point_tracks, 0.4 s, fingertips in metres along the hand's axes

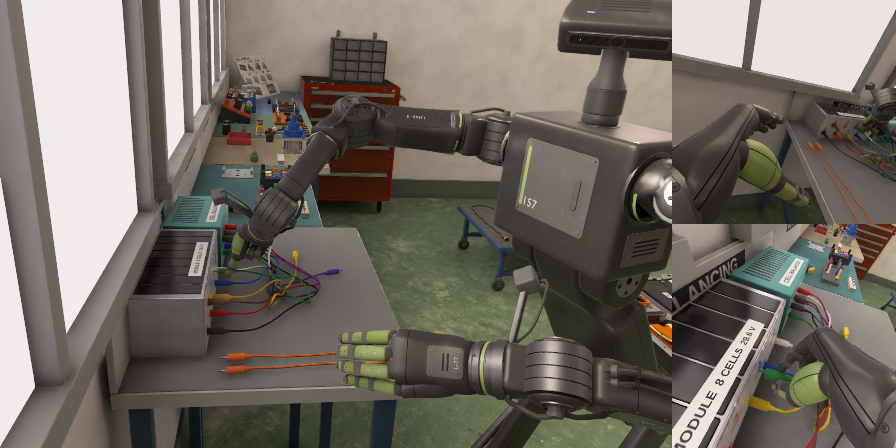R -222 93 1158, -45 84 29, -9 -37 92, 1, tips 15 36 124, 17 58 125, 6 45 63, -10 43 56, -22 42 51. L 67 164 729, -38 19 91, 92 18 34, 96, tips 15 12 123, 21 -106 124, 4 -106 125, -13 -107 122, -28 -104 102. Base. Camera 602, 6 -93 -36
0: (252.6, 218.9, 1.122)
1: (228.7, 269.5, 1.148)
2: (229.6, 265.1, 1.167)
3 thumb: (0.015, 0.036, 0.124)
4 index: (0.017, 0.058, 0.125)
5 middle: (0.006, 0.045, 0.063)
6 ring: (-0.010, 0.043, 0.056)
7 little: (-0.022, 0.042, 0.051)
10: (434.5, 348.1, 0.620)
11: (423.6, 351.4, 0.749)
12: (345.2, 342.5, 0.709)
13 thumb: (0.015, 0.012, 0.123)
14 index: (0.021, -0.106, 0.124)
15 middle: (0.004, -0.106, 0.125)
16 ring: (-0.013, -0.107, 0.122)
17 little: (-0.028, -0.104, 0.102)
base: (0.000, 0.000, 0.000)

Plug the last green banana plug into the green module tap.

0: (249.0, 219.4, 1.121)
1: (225.1, 270.0, 1.147)
2: (226.0, 265.7, 1.165)
3 thumb: (0.020, 0.057, 0.116)
4 index: (0.020, 0.036, 0.116)
10: (433.9, 347.8, 0.620)
11: (423.2, 351.3, 0.749)
12: (344.8, 342.5, 0.709)
